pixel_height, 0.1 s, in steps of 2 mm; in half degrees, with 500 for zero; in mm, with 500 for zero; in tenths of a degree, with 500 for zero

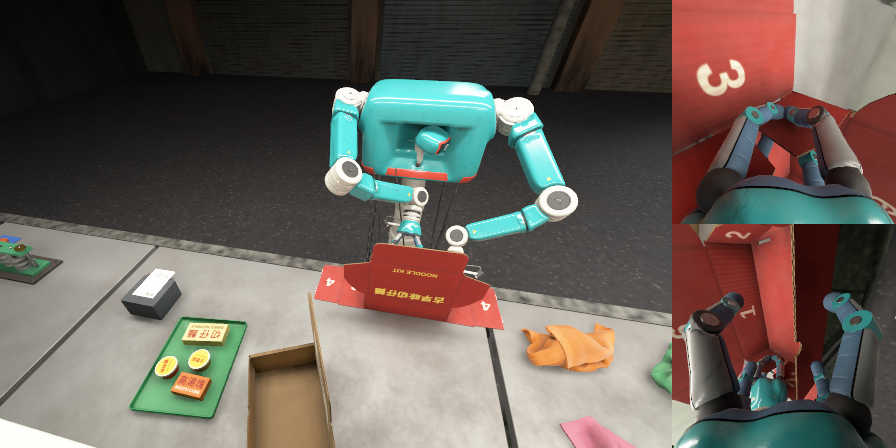R 232 741 748, -20 72 -66, 83 48 28, 107, tips 0 -60 123, 60 0 123, 0 60 124, -60 0 123. L 349 801 603, -20 71 -67, 57 -48 -67, 1, tips 0 7 122, 7 0 123, 0 -8 123, -7 0 124. Base. Camera 1619, -1 62 78, 100 1 0

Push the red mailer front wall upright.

R389251441504500499503t500499500i502500500m500501500r499500500 L445301405503500499499t499485491i476498482m497523483r528498479 B500500500
